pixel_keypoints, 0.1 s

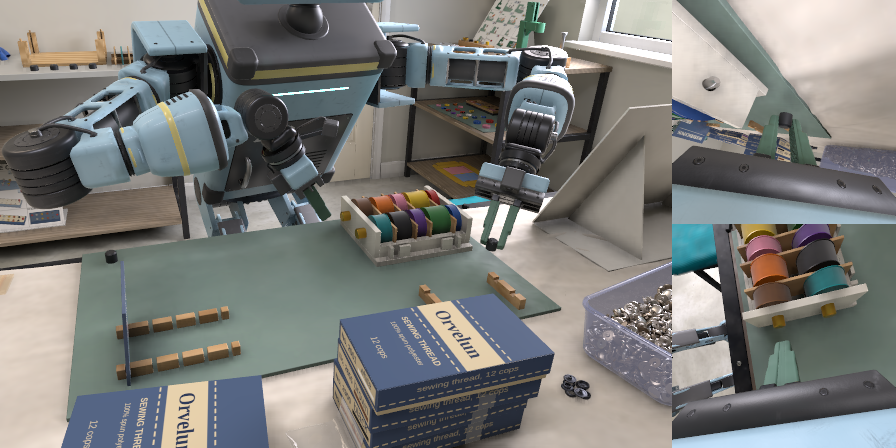R -23 -21 951, 45 71 54, 35 42 -84, 0. L 262 25 903, -37 90 -24, 91 29 -31, 17. Base. Camera 454, 2 -90 -44

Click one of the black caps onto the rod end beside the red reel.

R460407511492482510496489510 L681409486663507494652500485 B500500500
